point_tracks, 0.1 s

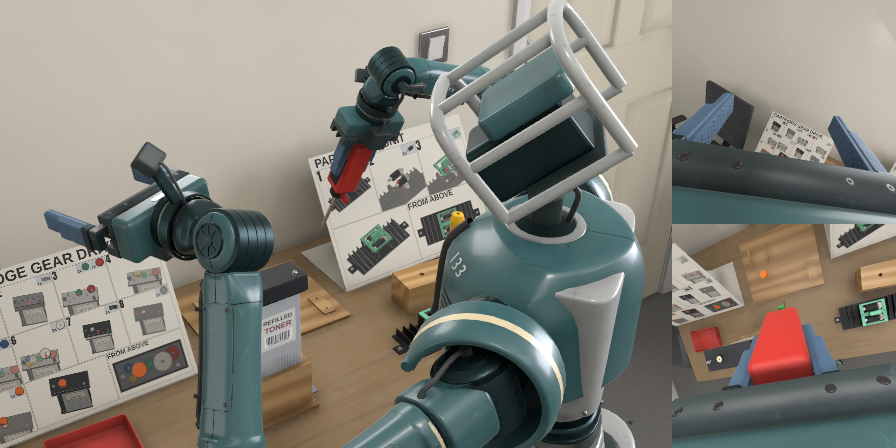R 23 -102 1621, -31 68 67, 85 -12 52, 42. L -259 -31 1029, -77 -23 60, 62 -46 63, 110. Base. Camera 1184, 0 -86 -52
0: (371.8, 112.3, 1.541)
1: (333.3, 166.1, 1.605)
2: (363.2, 162.9, 1.637)
10: (172.1, 219.5, 0.957)
11: (144.1, 170.2, 1.070)
12: (51.4, 222.3, 0.988)
base: (0.000, 0.000, 0.000)

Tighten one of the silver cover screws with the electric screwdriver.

0: (349.9, 103.9, 1.500)
1: (319.8, 164.2, 1.562)
2: (342.9, 161.5, 1.585)
10: (172.1, 219.7, 0.957)
11: (144.1, 170.2, 1.069)
12: (51.3, 222.4, 0.987)
